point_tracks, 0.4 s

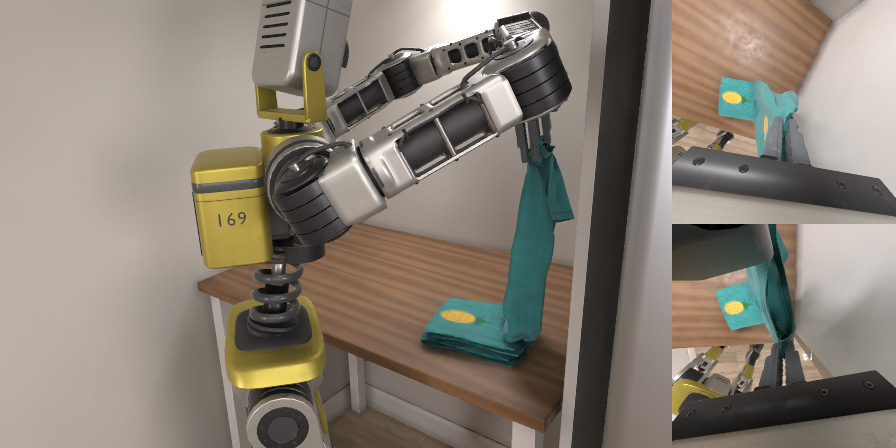R 345 -123 962, 23 93 29, 85 -5 -52, 6. L 408 -168 1070, 26 91 34, 85 -5 -52, 7. Base. Camera 1424, -6 -95 -31
0: (520.6, 85.9, 0.927)
1: (521.7, 154.5, 0.969)
2: (536.9, 152.8, 0.955)
10: (533.4, 77.6, 1.029)
11: (548.6, 137.2, 1.063)
12: (534.2, 139.0, 1.077)
base: (0.000, 0.000, 0.000)

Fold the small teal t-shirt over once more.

0: (524.9, 74.1, 0.919)
1: (527.5, 143.7, 0.958)
2: (542.2, 141.6, 0.946)
10: (536.8, 66.8, 1.019)
11: (553.8, 126.7, 1.052)
12: (539.2, 129.0, 1.066)
